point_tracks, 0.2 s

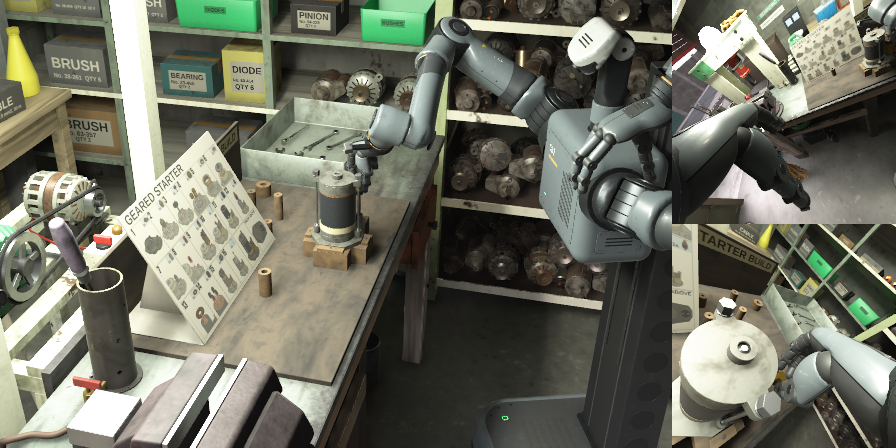R 56 -92 1951, -1 84 54, -34 -51 79, 15, tips 13 31 123, 25 65 125, 6 60 123, -13 42 58. L 434 -76 1339, 1 87 49, 100 -5 7, 96, tips 17 13 122, 29 -106 123, 6 -107 125, -18 -107 121. Base. Camera 1848, -1 -87 -49
0: (360.8, 135.2, 1.886)
1: (362.3, 186.2, 1.937)
2: (356.7, 179.0, 1.964)
3: (0.013, 0.031, 0.123)
4: (0.025, 0.065, 0.125)
5: (0.006, 0.060, 0.123)
6: (-0.013, 0.042, 0.058)
10: (624.0, 102.3, 1.281)
11: (648.2, 172.8, 1.343)
12: (575.9, 176.3, 1.335)
13: (0.017, 0.013, 0.122)
14: (0.029, -0.106, 0.123)
15: (0.006, -0.107, 0.125)
16: (-0.018, -0.107, 0.121)
base: (0.000, 0.000, 0.000)

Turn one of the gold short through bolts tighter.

0: (360.4, 135.5, 1.887)
1: (362.7, 187.3, 1.934)
2: (355.8, 178.6, 1.968)
3: (0.015, 0.029, 0.124)
4: (0.025, 0.067, 0.125)
5: (0.006, 0.067, 0.124)
6: (-0.013, 0.040, 0.065)
10: (623.8, 102.4, 1.281)
11: (648.0, 172.8, 1.343)
12: (575.7, 176.3, 1.335)
